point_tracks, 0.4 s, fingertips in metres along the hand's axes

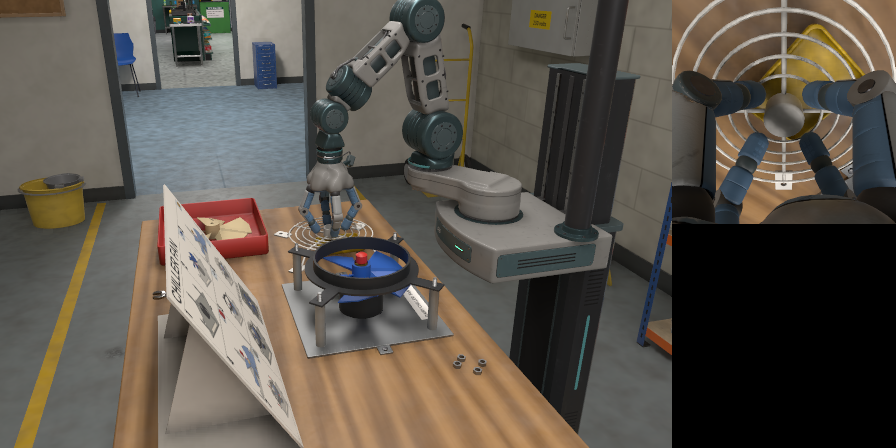R -12 2 1407, 1 92 38, 25 37 -90, 50, tips 0 -34 158, 34 0 158, 0 34 158, -35 0 157. Base. Camera 597, -1 -92 -38
0: (329.0, 175.8, 1.361)
1: (326.3, 218.6, 1.438)
2: (333.4, 229.4, 1.376)
3 thumb: (0.000, -0.034, 0.158)
4 index: (0.034, 0.000, 0.158)
5 middle: (0.000, 0.034, 0.158)
6 ring: (-0.035, 0.000, 0.157)
base: (0.000, 0.000, 0.000)

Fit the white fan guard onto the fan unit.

0: (329.1, 175.8, 1.361)
1: (327.0, 219.6, 1.432)
2: (332.7, 228.3, 1.382)
3 thumb: (0.000, -0.026, 0.158)
4 index: (0.028, 0.000, 0.158)
5 middle: (0.000, 0.028, 0.158)
6 ring: (-0.028, 0.000, 0.157)
